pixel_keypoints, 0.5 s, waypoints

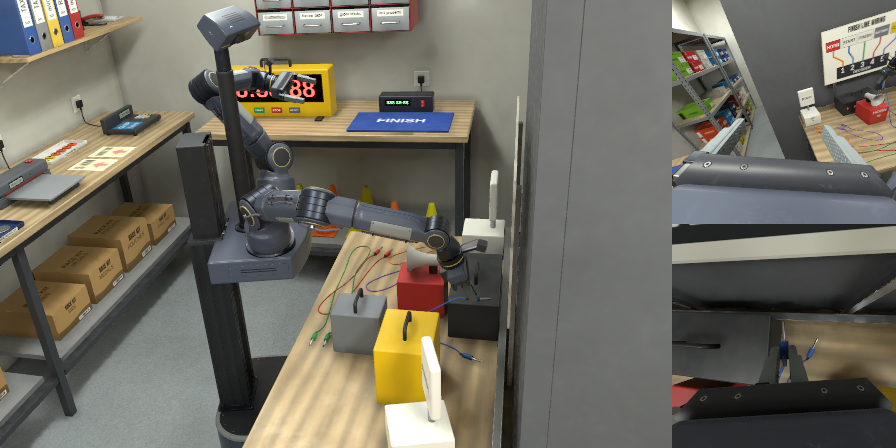R 362 188 1764, 48 75 45, -9 56 -83, 12. L -106 -487 2428, 94 25 -21, -33 71 -62, 110. Base. Camera 1957, -8 -89 -45

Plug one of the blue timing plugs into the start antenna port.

R614474491632524487633531493 L440290500 B500500500
